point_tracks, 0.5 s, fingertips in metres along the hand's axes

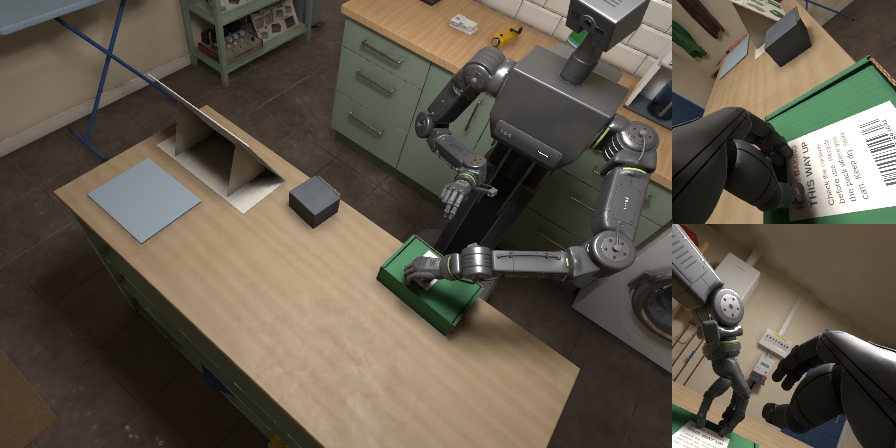R 312 -22 1160, -46 89 -5, -34 -22 -91, 21, tips 13 22 104, 20 56 105, 6 56 105, -8 34 56, -18 33 49. L 228 146 1157, -12 57 81, 91 40 -15, 26, tips 11 -20 104, 17 -58 105, 3 -59 105, -10 -59 102, -23 -61 92. Base. Camera 1918, 12 -58 -81
0: (467.9, 176.6, 1.166)
1: (449.2, 216.8, 1.179)
2: (447.8, 213.2, 1.141)
3 thumb: (0.013, 0.022, 0.104)
4 index: (0.020, 0.056, 0.105)
5 middle: (0.006, 0.056, 0.105)
6 ring: (-0.008, 0.034, 0.056)
7 little: (-0.018, 0.033, 0.049)
10: (431.5, 253.7, 1.059)
11: (425.9, 279.7, 1.153)
12: (410.4, 272.8, 1.160)
13 thumb: (0.011, -0.020, 0.104)
14 index: (0.017, -0.058, 0.105)
15 middle: (0.003, -0.059, 0.105)
16 ring: (-0.010, -0.059, 0.102)
17 little: (-0.023, -0.061, 0.092)
base: (0.000, 0.000, 0.000)

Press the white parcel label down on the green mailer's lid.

0: (467.9, 177.1, 1.166)
1: (449.1, 217.3, 1.179)
2: (447.8, 213.7, 1.141)
3 thumb: (0.013, 0.021, 0.104)
10: (434.7, 251.9, 1.047)
11: (436.0, 281.4, 1.138)
12: (406.6, 268.5, 1.150)
13 thumb: (0.013, 0.003, 0.103)
14 index: (0.017, -0.082, 0.104)
15 middle: (0.003, -0.080, 0.105)
16 ring: (-0.010, -0.073, 0.102)
17 little: (-0.023, -0.075, 0.092)
